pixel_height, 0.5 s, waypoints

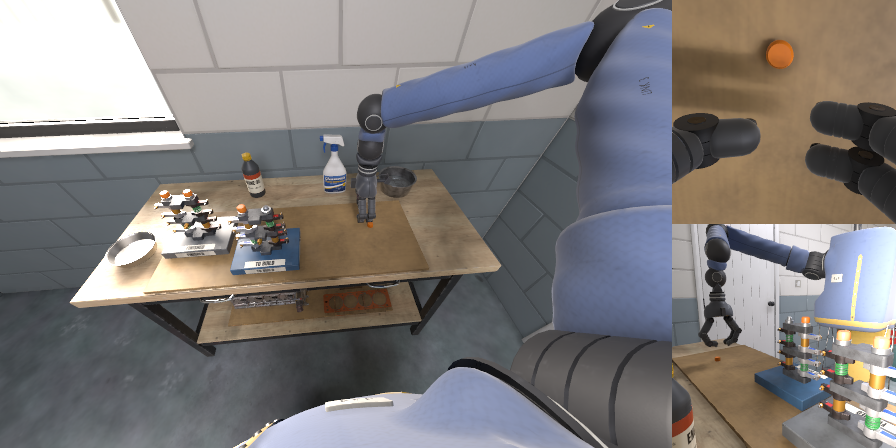R 95 569 610, -1 100 -1, 10 -1 -100, 29, tips 0 -26 158, 15 25 160, -15 25 160. Base. Head -15 45. Camera 657, 0 72 70, 100 0 0

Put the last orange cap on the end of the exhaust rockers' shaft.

R370219038500500500501t500501500i500499500m500500500 B500500500
